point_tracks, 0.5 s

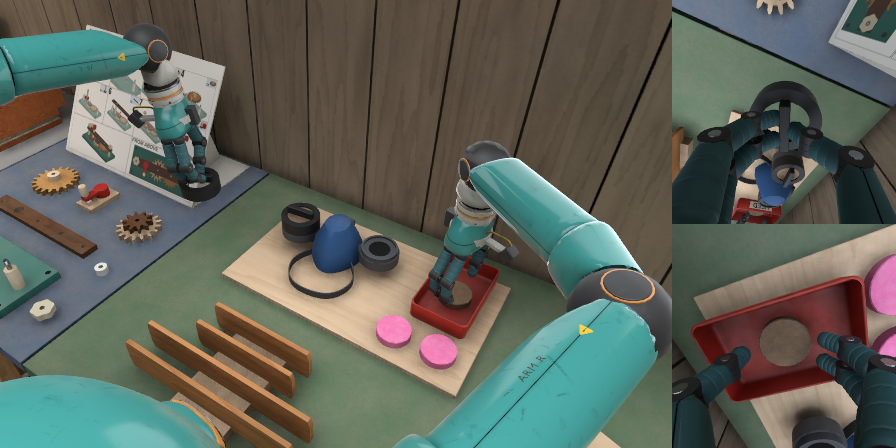R 209 97 879, -1 76 65, -74 44 -52, 63, tips 0 -41 145, 12 39 147, -12 39 147. L -254 -93 944, 16 76 63, 21 -65 73, 3, tips 0 10 144, 12 -10 146, -12 -9 146. Base. Camera 691, 2 -77 -64
0: (470.0, 226.8, 0.802)
1: (472.2, 268.5, 0.901)
2: (442.5, 292.4, 0.858)
3: (0.000, -0.041, 0.145)
4: (0.012, 0.039, 0.147)
5: (-0.012, 0.039, 0.147)
10: (172.7, 113.2, 0.869)
11: (198.5, 168.4, 0.952)
12: (193.4, 175.6, 0.936)
13: (0.000, 0.010, 0.144)
14: (0.012, -0.010, 0.146)
15: (-0.012, -0.009, 0.146)
base: (0.000, 0.000, 0.000)

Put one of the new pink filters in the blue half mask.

0: (450.1, 222.0, 0.758)
1: (460.2, 269.3, 0.852)
2: (416.7, 288.3, 0.819)
3: (0.000, -0.044, 0.145)
4: (0.012, 0.042, 0.147)
5: (-0.012, 0.042, 0.147)
10: (172.4, 113.1, 0.868)
11: (197.9, 168.8, 0.951)
12: (193.5, 175.1, 0.936)
13: (0.000, -0.026, 0.119)
14: (0.012, 0.023, 0.125)
15: (-0.012, 0.024, 0.124)
